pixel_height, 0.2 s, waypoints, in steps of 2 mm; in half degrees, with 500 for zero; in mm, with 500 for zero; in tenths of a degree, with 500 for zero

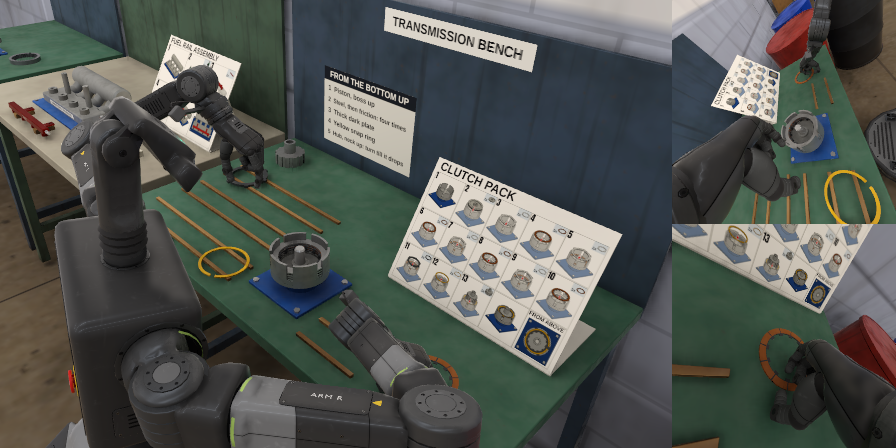R 141 864 762, 0 100 0, 96 0 28, 15, tips 17 25 106, 17 68 107, 6 44 74, -10 40 66, -21 39 60. L -189 624 1126, 1 100 0, -91 1 41, 33, tips 15 -14 124, 15 -80 125, 6 -44 74, -10 -40 66, -21 -39 60. Base. Camera 1713, 1 55 84, 100 -2 0

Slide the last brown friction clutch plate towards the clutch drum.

R401387423500500500494t500504500i500495500m500500501r500500499l500500500 L243179544500500500501t500500500i500500500m500500500r499500500l500500500
